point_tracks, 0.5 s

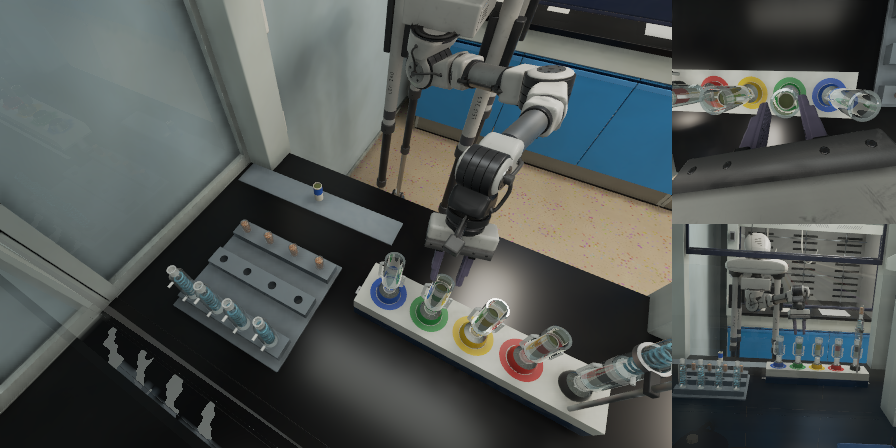R 212 99 641, -5 81 59, -96 -21 21, 36. Base. Camera 862, -4 -57 -82
0: (463.2, 224.0, 0.570)
1: (461.2, 278.3, 0.635)
2: (431.1, 271.3, 0.646)
base: (0.000, 0.000, 0.000)

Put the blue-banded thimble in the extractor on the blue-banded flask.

0: (431.7, 189.6, 0.609)
1: (432.7, 245.0, 0.673)
2: (401.4, 235.9, 0.688)
